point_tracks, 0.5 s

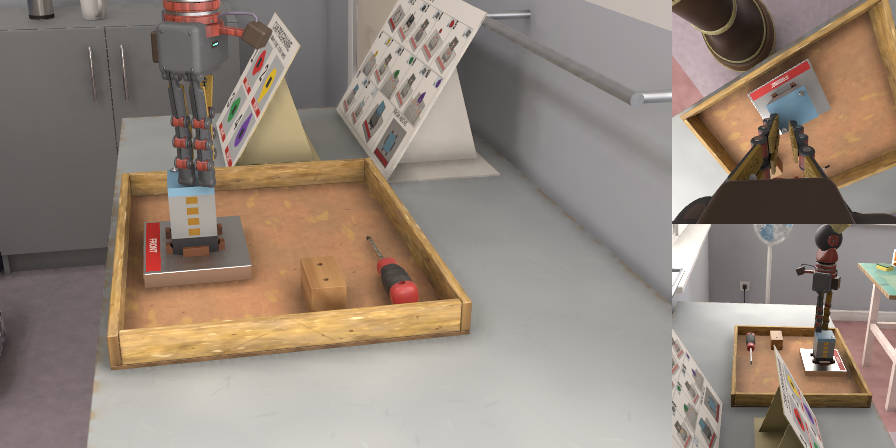R -164 -70 1061, 0 92 39, 27 -38 89, 16. Base. Camera 494, 0 -92 -40
0: (194.5, 67.8, 1.014)
1: (194.2, 170.3, 1.045)
2: (206.2, 160.9, 1.077)
base: (0.000, 0.000, 0.000)

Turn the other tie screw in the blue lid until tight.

0: (193.8, 70.0, 1.012)
1: (200.3, 172.6, 1.043)
2: (199.5, 162.9, 1.076)
